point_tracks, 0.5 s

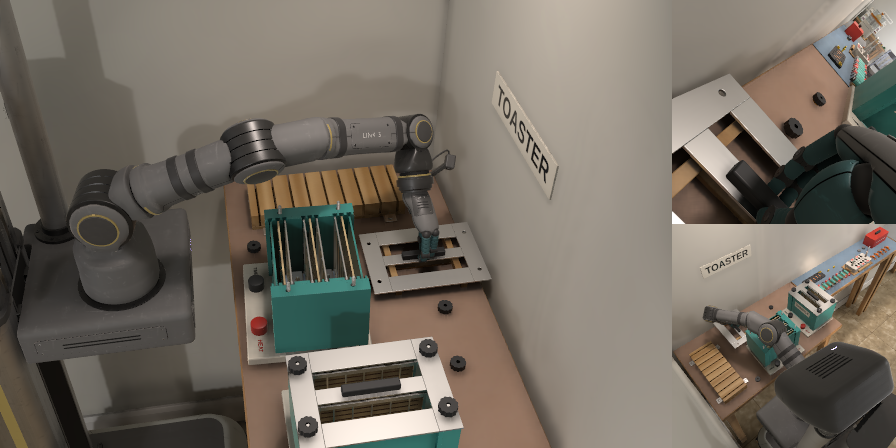R 161 49 1434, -1 75 66, 17 65 -74, 9, tips 13 29 104, 18 50 105, 4 51 105. Base. Camera 1009, 0 -76 -65
0: (428.7, 198.8, 1.355)
1: (421.2, 244.4, 1.445)
2: (425.1, 255.1, 1.423)
3: (0.013, 0.029, 0.104)
4: (0.018, 0.050, 0.105)
5: (0.004, 0.051, 0.105)
base: (0.000, 0.000, 0.000)

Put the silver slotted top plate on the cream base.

0: (434.2, 139.1, 1.273)
1: (426.6, 193.1, 1.359)
2: (429.6, 200.3, 1.344)
3: (0.014, 0.047, 0.098)
4: (0.017, 0.041, 0.101)
5: (0.004, 0.045, 0.103)
